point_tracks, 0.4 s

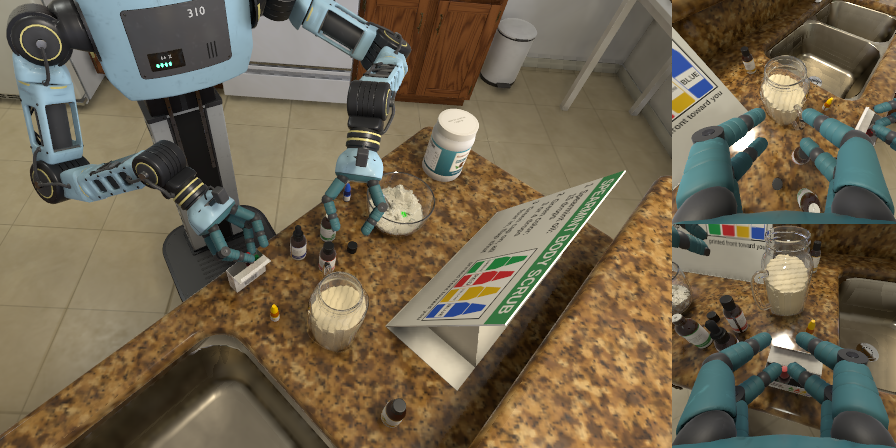R -159 51 786, 67 70 24, -50 67 -56, 24, tips 19 -20 131, 19 20 131, -19 11 129, -19 -10 128. L 27 2 748, -14 99 5, -99 -14 2, 37, tips 19 26 131, 19 -27 131, -19 -27 131, -19 27 131. Base. Camera 1681, 7 -60 -80
0: (202.1, 204.4, 0.757)
1: (257.2, 241.9, 0.798)
2: (242.8, 258.5, 0.773)
3: (0.019, -0.020, 0.131)
4: (0.019, 0.020, 0.131)
5: (-0.019, 0.011, 0.129)
6: (-0.019, -0.010, 0.128)
10: (359.9, 157.0, 0.742)
11: (334.2, 221.9, 0.749)
12: (366.1, 226.5, 0.747)
13: (0.019, 0.026, 0.131)
14: (0.019, -0.027, 0.131)
15: (-0.019, -0.027, 0.131)
16: (-0.019, 0.027, 0.131)
base: (0.000, 0.000, 0.000)

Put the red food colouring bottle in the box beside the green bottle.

0: (203.0, 206.9, 0.765)
1: (257.7, 243.9, 0.806)
2: (243.3, 260.5, 0.781)
3: (0.019, -0.021, 0.131)
4: (0.019, 0.021, 0.131)
5: (-0.019, 0.006, 0.127)
6: (-0.019, -0.005, 0.126)
10: (359.8, 156.9, 0.742)
11: (334.1, 221.9, 0.748)
12: (366.0, 226.5, 0.747)
15: (-0.019, -0.026, 0.130)
